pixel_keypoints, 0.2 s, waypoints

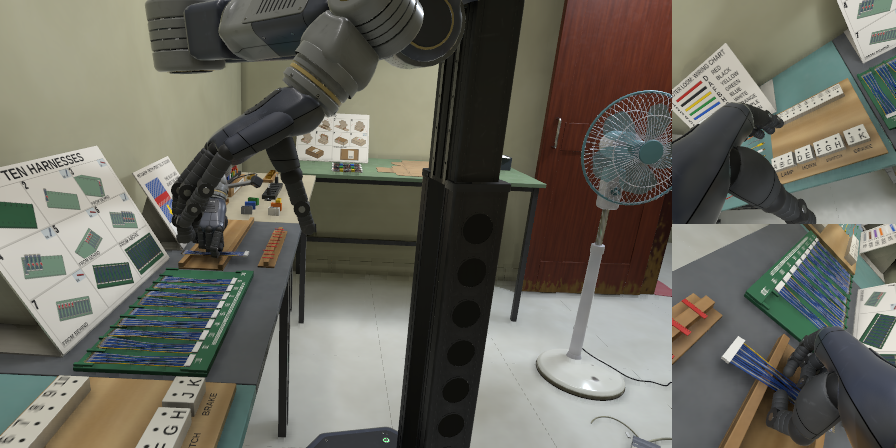R -287 78 1115, -4 96 28, 5 29 -96, 8, tips 18 30 106, 18 62 108, 6 43 67, -10 41 60, -21 40 55. L -87 0 465, -4 96 28, 98 -1 19, 96, tips 15 12 123, 21 -106 124, 4 -106 125, -13 -107 122, -28 -104 102. Base. Camera 411, 4 -96 -28

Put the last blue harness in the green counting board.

R380465494381534491380538497t500501499i501496498m500501500r500500499l500501499 L412316500470498500354500500 B500500500
